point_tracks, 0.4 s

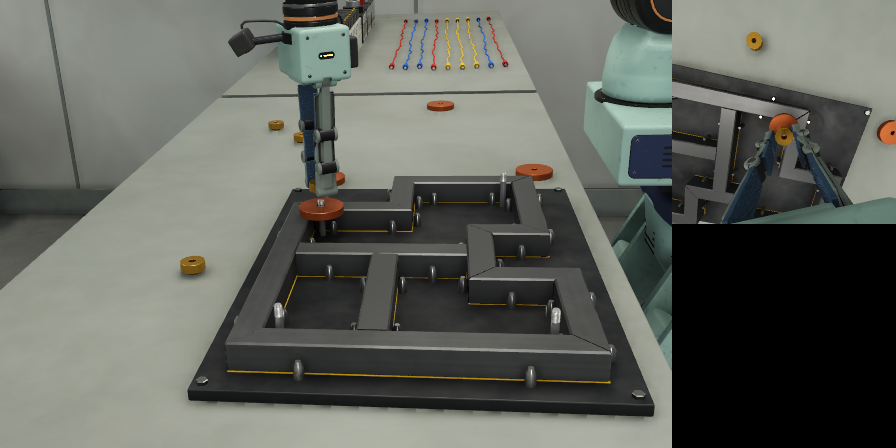R -19 -62 989, 5 93 36, -35 -32 88, 29. Base. Camera 1251, -5 -93 -37
0: (313.5, 76.2, 0.945)
1: (326.0, 178.5, 0.967)
2: (313.0, 168.0, 1.010)
base: (0.000, 0.000, 0.000)

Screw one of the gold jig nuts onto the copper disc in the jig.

0: (313.3, 79.3, 0.946)
1: (321.5, 178.2, 0.981)
2: (316.2, 173.7, 0.999)
